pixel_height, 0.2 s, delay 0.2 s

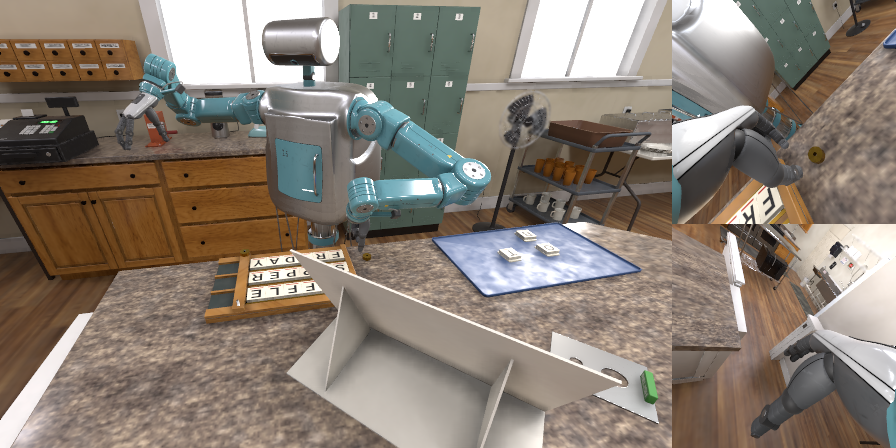R -578 227 947, 0 100 0, -57 0 -82, 96, tips 15 -12 123, 21 106 124, 4 106 125. L 66 485 773, -1 100 0, 8 0 -100, 19, tips 15 -23 125, 15 -71 126, 7 -43 74. Base. Camera 542, 0 48 88, 100 1 0

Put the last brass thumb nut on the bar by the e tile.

R146141314500500500500 L363244050500506499501t500500500i500500500m500500500 B500500500
